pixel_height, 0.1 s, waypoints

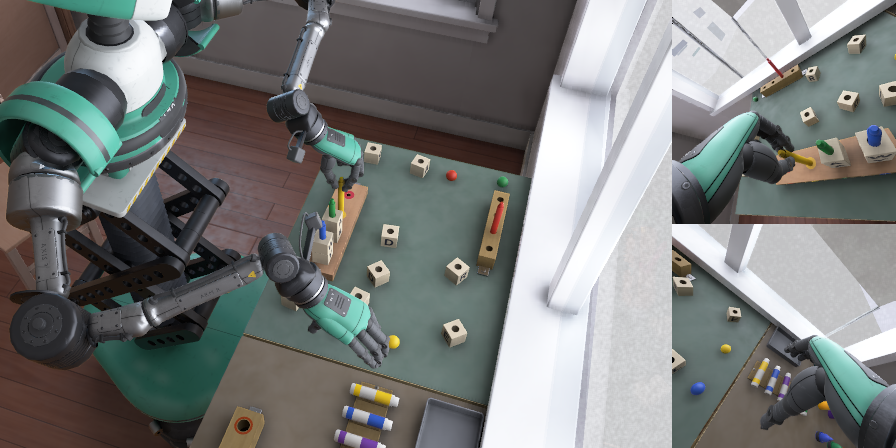R 27 982 556, 0 100 -1, 95 0 -31, 96, tips 15 -12 123, 21 106 124, 4 106 125, -13 107 122, -28 104 102. L 21 1033 946, -1 100 1, -100 -1 2, 5, tips 15 -34 124, 23 -54 125, 6 -54 125, -9 -40 63, -20 -39 57. Base. Camera 1157, 1 78 63, 100 -1 0

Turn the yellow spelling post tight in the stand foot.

R346336175501500500500 L341182125499555500495t500486496i499507497m500507496r500500498l500500498 B500500500
